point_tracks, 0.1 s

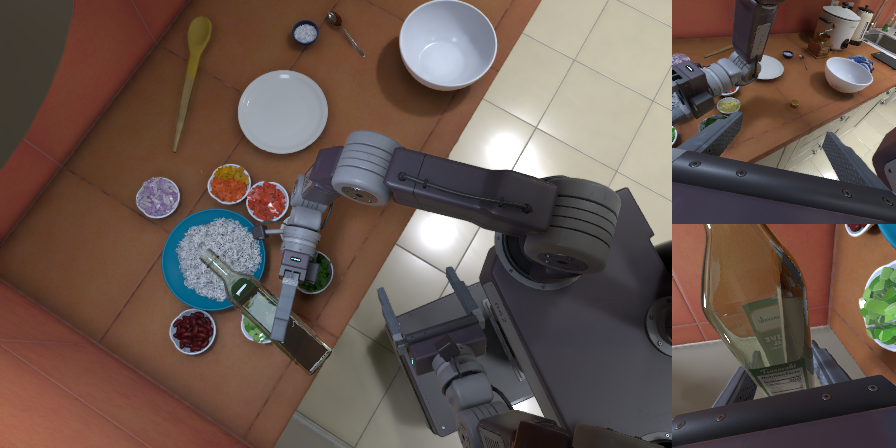R -103 195 986, -22 96 -18, -9 16 98, 62. L 136 105 922, -25 -65 72, 96 -28 7, 110. Camera 1144, 0 -24 -97
0: (292.9, 266.4, 1.007)
1: (277.3, 332.6, 0.946)
2: (277.7, 331.1, 1.026)
10: (444.5, 343.8, 0.837)
11: (453.0, 274.4, 0.927)
12: (379.6, 297.1, 0.918)

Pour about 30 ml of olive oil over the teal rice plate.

0: (292.6, 266.1, 1.009)
1: (276.0, 331.4, 0.950)
2: (278.2, 331.5, 1.020)
10: (444.8, 343.8, 0.837)
11: (453.2, 274.4, 0.927)
12: (379.7, 297.1, 0.917)
